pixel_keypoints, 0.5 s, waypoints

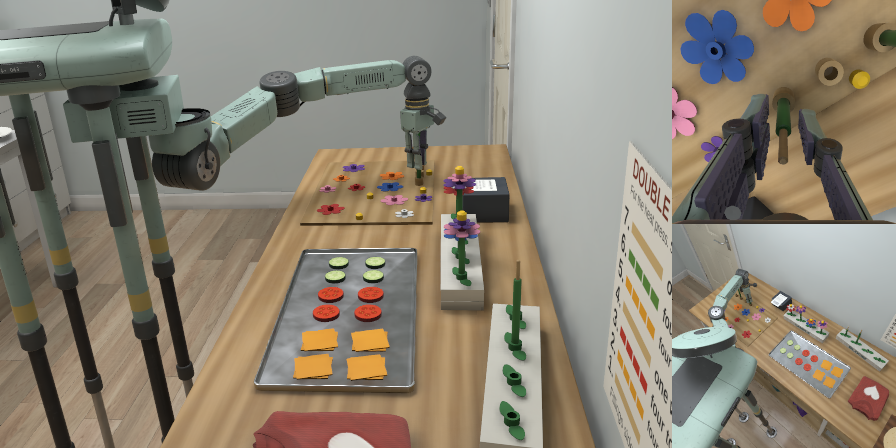R 227 -175 1864, 7 92 40, 68 -34 65, 25. Base. Camera 1479, -7 -91 -40

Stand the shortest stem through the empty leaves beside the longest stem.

R580340500578405503584401496 B500500500
